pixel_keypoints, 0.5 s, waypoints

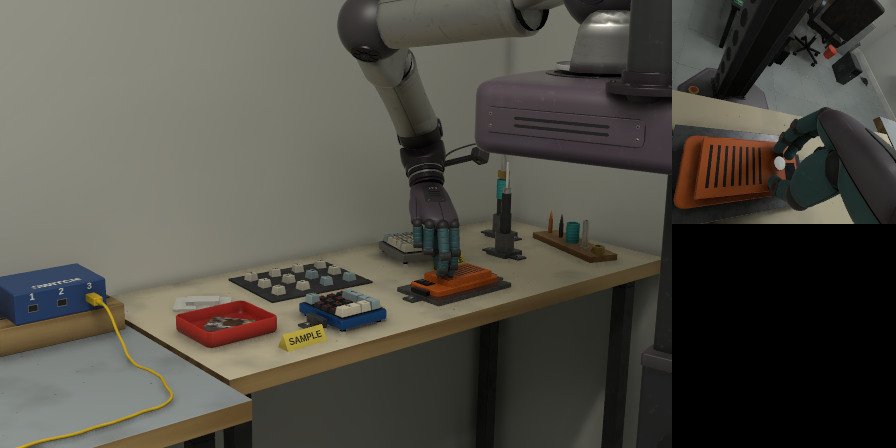R 175 69 1608, 0 97 24, 15 24 -96, 26, tips 14 27 124, 23 68 126, 6 68 125, -10 41 61, -22 40 55. Base. Camera 1311, 0 -97 -24

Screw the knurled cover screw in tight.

R605454500593557494614564506t501500500i500499500m500500500r500500503l501500503 B500500500
